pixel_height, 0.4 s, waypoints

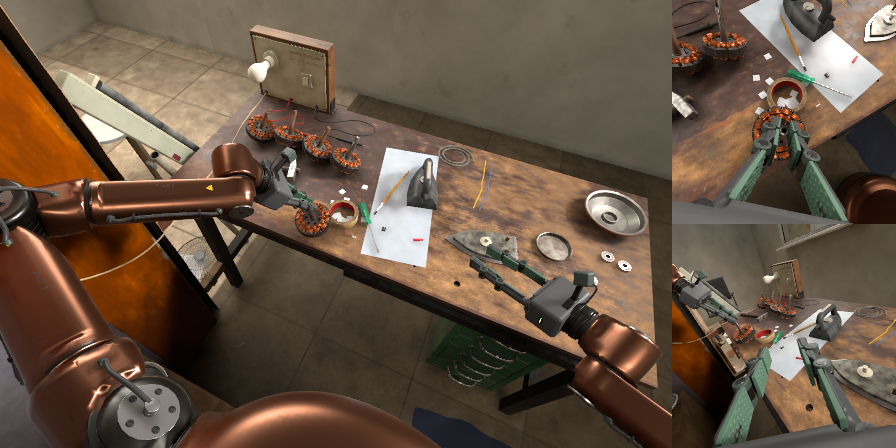R 326 661 373, -55 26 79, 82 0 57, 43. L -74 719 573, 49 82 30, 40 10 -91, 13. Camera 846, 0 82 58, 100 0 0

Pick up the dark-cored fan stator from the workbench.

R487259185500500500500 L309176214484500507487
